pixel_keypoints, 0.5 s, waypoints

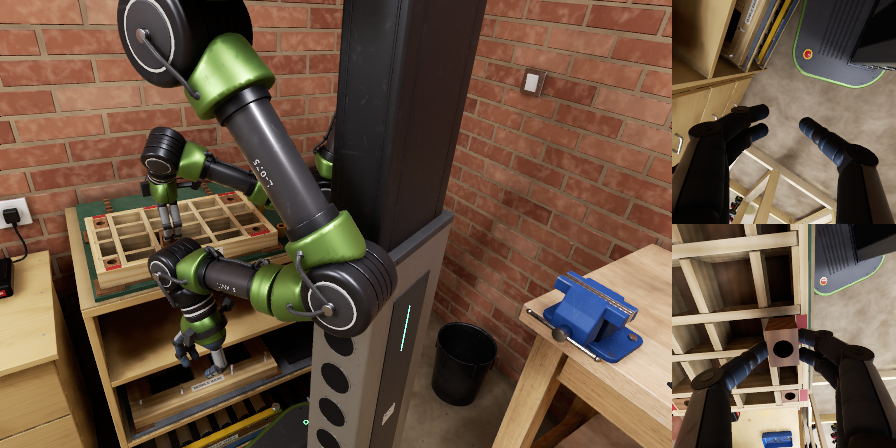R -399 16 1031, -6 87 48, 53 44 -73, 27, tips 0 -23 145, 12 21 146, -12 21 147. L -269 278 851, -24 79 57, 83 47 -29, 32, tips 0 25 145, 12 -24 146, -12 -24 146. Base. Camera 1513, 7 -87 -49

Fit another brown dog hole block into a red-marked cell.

R328448506332511500336520511t500516495i500487496m500487496 L368648500t500500500i500500500m500500500 B500500500
